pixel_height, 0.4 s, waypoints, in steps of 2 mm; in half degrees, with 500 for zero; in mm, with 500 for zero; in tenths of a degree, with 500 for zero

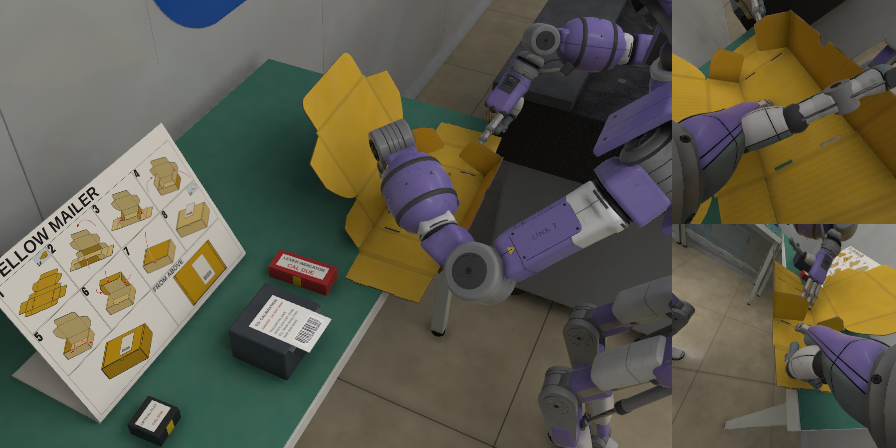R 372 1000 1351, -1 100 2, -75 1 -66, 0, tips 26 84 87, 27 144 96, 5 40 64, -10 38 58. L 126 1001 1058, -10 95 -31, -36 -33 -87, 96, tips 122 -1 31, 27 -144 96, 4 -160 93, -18 -146 95. Base. Camera 1821, 0 69 72, 100 1 0

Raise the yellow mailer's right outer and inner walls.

R523142390486525521500i500499501m500500500r500500500 L403226405490503501500t500500500i499500500m508513515r502505508 B500500500
